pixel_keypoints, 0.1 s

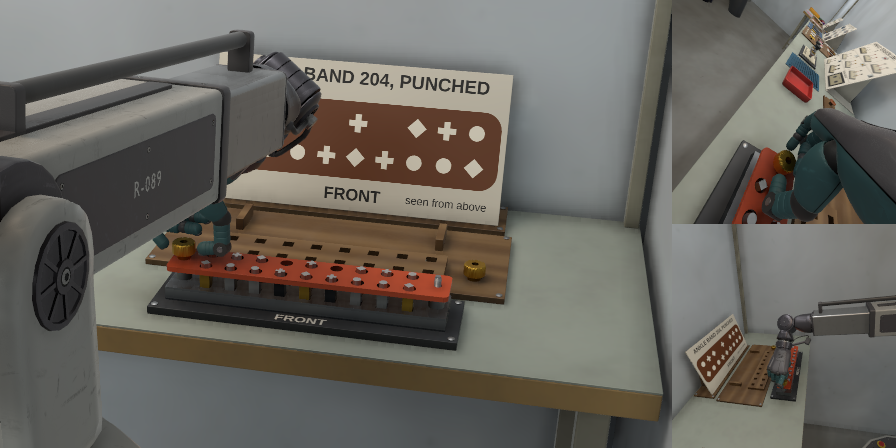R -174 34 1286, -2 91 41, -95 -14 27, 17, tips 17 22 104, 17 73 106, 6 36 87, -9 31 78, -18 32 70. Base. Camera 604, 3 -91 -41

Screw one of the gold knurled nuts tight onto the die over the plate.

R346396501362540506334543494t500500500i500500500m500500500r500500499l501501500 B500500500
